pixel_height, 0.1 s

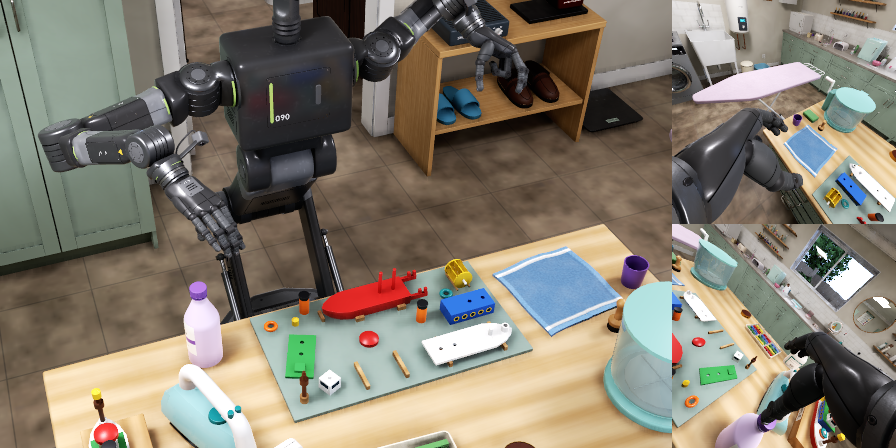R -210 1127 1312, 25 94 -23, 69 -34 -64, 96, tips 15 -12 123, 21 106 124, 4 106 125, -13 107 122, -28 104 102. L 378 1035 1743, -1 74 -67, -100 -4 -4, 72, tips 15 -3 124, 24 -89 126, 6 -92 125, -10 -40 66, -22 -39 60. Base. Camera 1429, 1 64 77, 100 -1 0

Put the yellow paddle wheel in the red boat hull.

R219239303t500500500i500500500m500500500r500500500l500500500 L492114341514524499494t500495500i500503500m500505500r500500500l500500500 B500500500
